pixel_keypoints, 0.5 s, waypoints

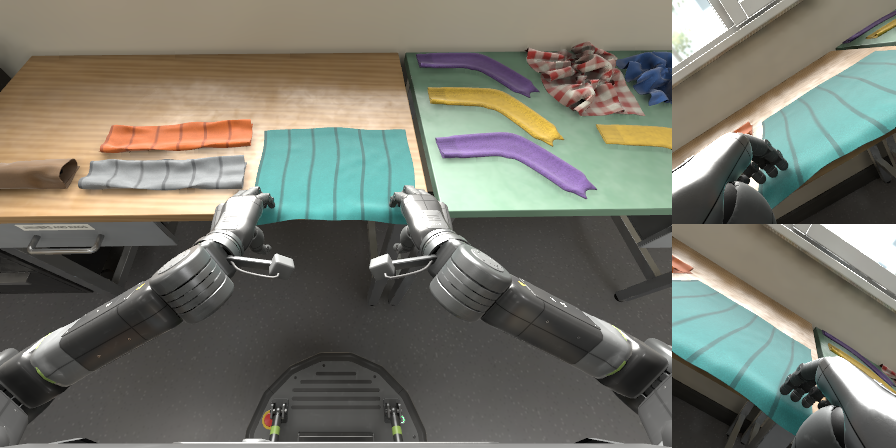R 117 1 567, -15 17 97, 0 -98 17, 69, tips 15 5 124, 21 89 125, 4 90 125, -12 90 122, -27 89 109. L -131 4 565, 13 18 97, 1 98 -18, 70, tips 15 -4 124, 21 -89 126, 4 -90 125, -13 -89 122, -27 -91 108. Base. Head 0 52. Camera 1271, 0 -51 -86

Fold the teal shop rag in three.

R586497513559528527559468500t500506500i500496500m500497500r500495500l500496500 L403499514432531529431468500t500494500i500502500m500504500r500505500l500504501 B500500500 E499500
